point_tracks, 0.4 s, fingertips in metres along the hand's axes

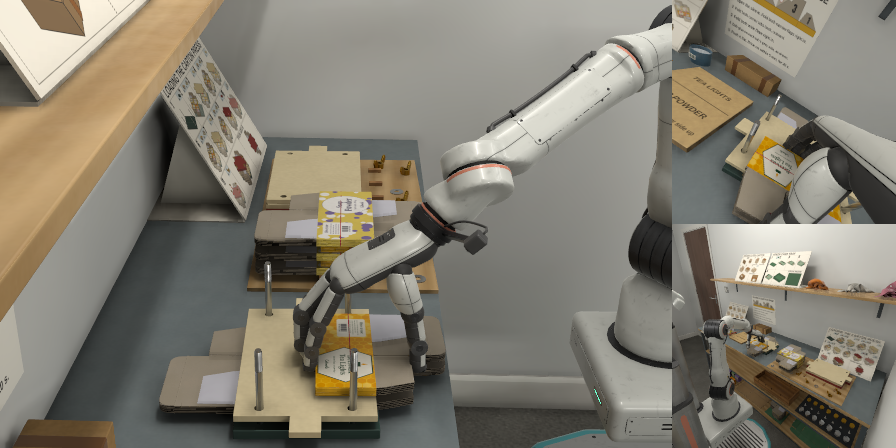R 38 182 1265, -5 95 30, -100 -4 -4, 126, tips 22 -7 177, 30 140 178, 6 140 178, -18 140 173, -39 137 151. Base. Camera 759, 1 -91 -42
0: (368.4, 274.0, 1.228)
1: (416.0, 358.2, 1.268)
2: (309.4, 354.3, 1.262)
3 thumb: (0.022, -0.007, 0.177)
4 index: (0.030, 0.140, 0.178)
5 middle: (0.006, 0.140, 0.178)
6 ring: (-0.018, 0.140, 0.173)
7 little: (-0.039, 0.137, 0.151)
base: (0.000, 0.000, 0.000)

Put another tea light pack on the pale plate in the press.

0: (368.7, 274.3, 1.229)
1: (415.7, 358.3, 1.269)
2: (310.1, 354.4, 1.263)
3 thumb: (0.022, -0.008, 0.177)
4 index: (0.030, 0.141, 0.178)
5 middle: (0.006, 0.141, 0.178)
6 ring: (-0.018, 0.141, 0.173)
